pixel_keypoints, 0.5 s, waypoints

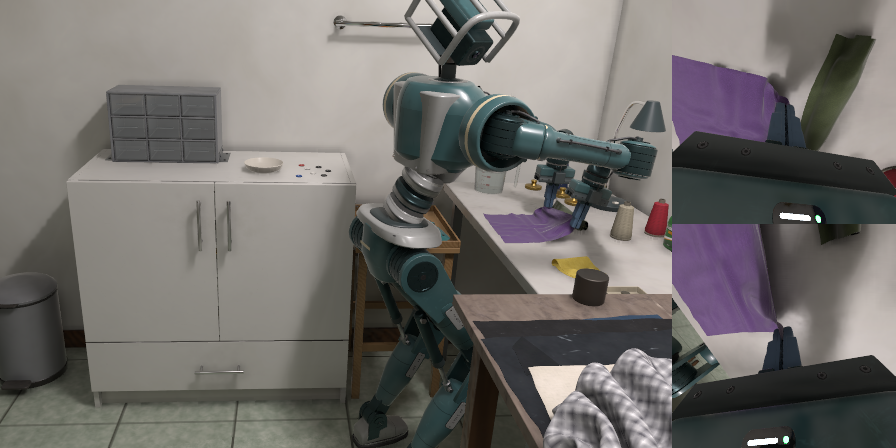R 698 -2 1791, -27 91 32, 96 23 16, 2. L 685 -67 1982, -8 94 34, 99 6 8, 1. Base. Camera 1416, 4 -94 -35

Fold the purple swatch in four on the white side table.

R737423493726482495730483493 L710395492704450493701449493 B500500500
